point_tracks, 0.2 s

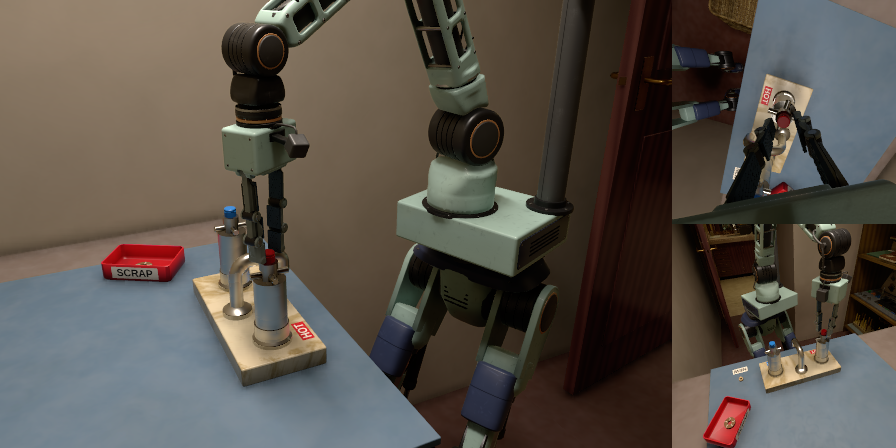R -104 29 886, 1 92 39, -52 33 -78, 34. Base. Camera 581, 0 -92 -39
0: (261.0, 165.4, 0.839)
1: (276.3, 236.1, 0.907)
2: (254.3, 249.0, 0.865)
base: (0.000, 0.000, 0.000)

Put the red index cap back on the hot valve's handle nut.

0: (261.2, 163.2, 0.838)
1: (276.7, 234.1, 0.906)
2: (254.6, 247.0, 0.864)
